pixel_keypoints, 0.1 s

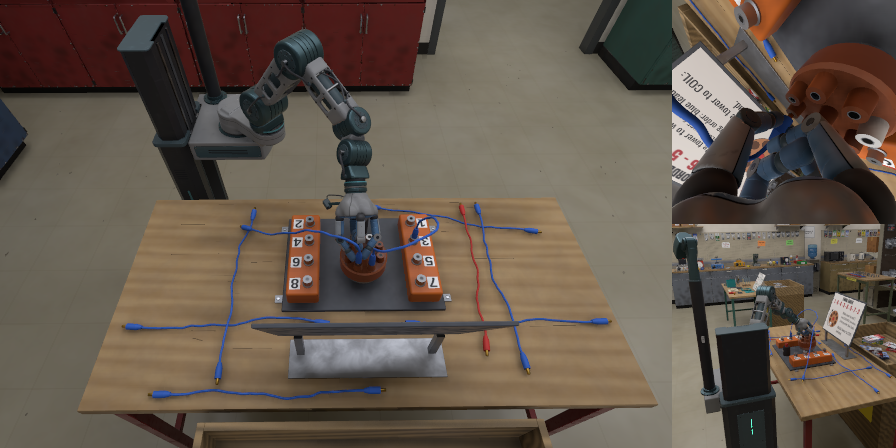R 58 78 997, 4 100 5, 99 -5 14, 9, tips 0 -14 159, -15 0 130, 0 14 157, 23 0 97. Base. Camera 990, 0 -62 -78

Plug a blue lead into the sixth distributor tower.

R519476502518544503525543501t500514493i498500497m500483491r501500502 B500500500
